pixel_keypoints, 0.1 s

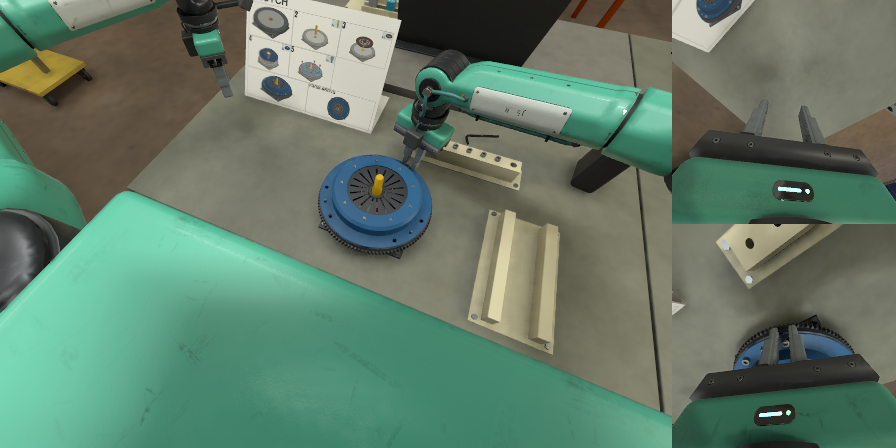R 180 -152 663, -1 47 88, 73 61 -32, 15. L -255 -322 638, 0 49 87, 33 82 -46, 46. Base. Camera 1399, 0 -47 -88

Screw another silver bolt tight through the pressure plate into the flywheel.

R587341504567397502577406505 L367204500 B500500499
